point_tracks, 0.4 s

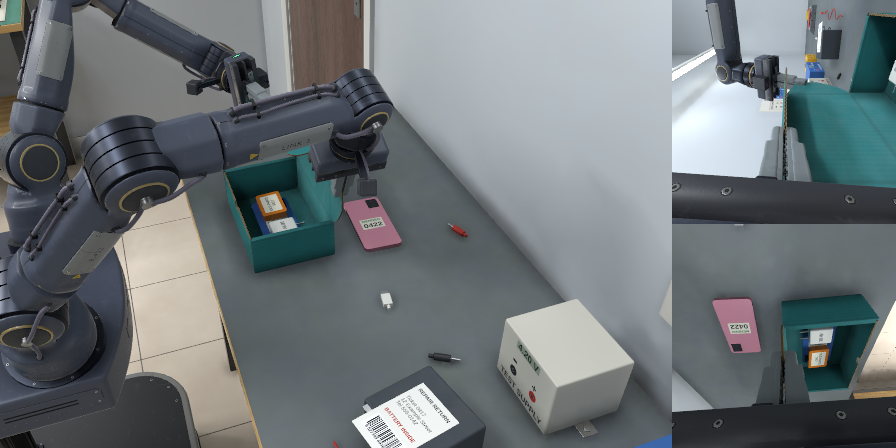R 7 -59 1105, -12 47 88, -95 21 -25, 2. L -127 -225 1262, 53 49 -69, 11 76 64, 2. Base. Camera 810, -2 -79 -61
0: (349.6, 145.0, 1.000)
1: (345.6, 185.6, 1.107)
2: (332.8, 188.3, 1.102)
10: (238.2, 79.2, 1.344)
11: (267.4, 106.9, 1.268)
12: (265.4, 96.6, 1.255)
base: (0.000, 0.000, 0.000)

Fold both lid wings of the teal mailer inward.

0: (349.6, 144.9, 1.000)
1: (344.9, 185.8, 1.107)
2: (333.3, 188.2, 1.102)
10: (237.2, 78.0, 1.346)
11: (266.9, 109.1, 1.275)
12: (263.6, 92.2, 1.252)
